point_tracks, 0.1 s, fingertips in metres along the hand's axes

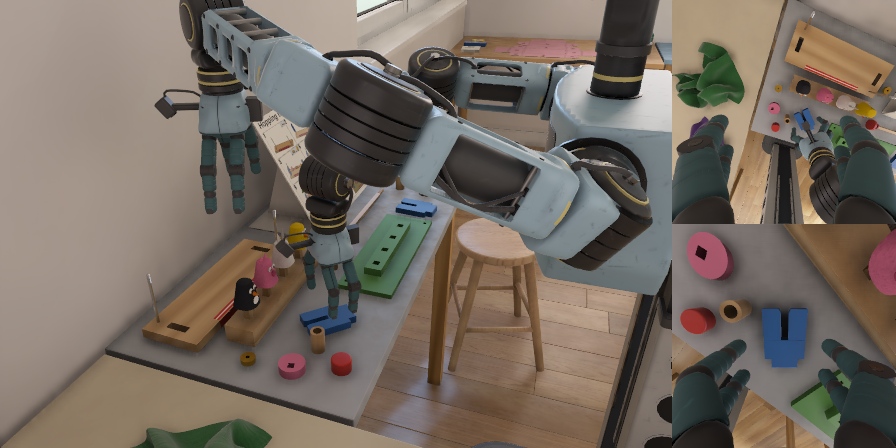R -8 122 979, 3 88 47, -42 -41 81, 78, tips 19 -47 131, 19 47 131, -19 47 131, -19 -47 131. L -143 -57 790, 3 88 47, 5 -47 88, 112, tips 19 66 131, 19 -66 131, -19 -66 131, -19 66 131. Base. Camera 631, -3 -88 -47
0: (328.0, 232.7, 0.923)
1: (342.3, 307.4, 0.939)
2: (319.5, 278.7, 1.018)
3 thumb: (0.019, -0.047, 0.131)
4 index: (0.019, 0.047, 0.131)
5 middle: (-0.019, 0.047, 0.131)
6 ring: (-0.019, -0.047, 0.131)
10: (223.0, 98.8, 0.733)
11: (242.6, 164.8, 0.848)
12: (223.5, 202.9, 0.732)
13 thumb: (0.019, 0.066, 0.131)
14 index: (0.019, -0.066, 0.131)
15 middle: (-0.019, -0.066, 0.131)
16 ring: (-0.019, 0.066, 0.131)
base: (0.000, 0.000, 0.000)

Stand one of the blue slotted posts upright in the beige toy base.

0: (327.9, 236.4, 0.925)
1: (342.2, 310.9, 0.942)
2: (319.5, 282.0, 1.021)
6 ring: (-0.019, -0.047, 0.132)
10: (222.8, 98.9, 0.733)
11: (242.4, 164.8, 0.848)
12: (223.3, 202.9, 0.732)
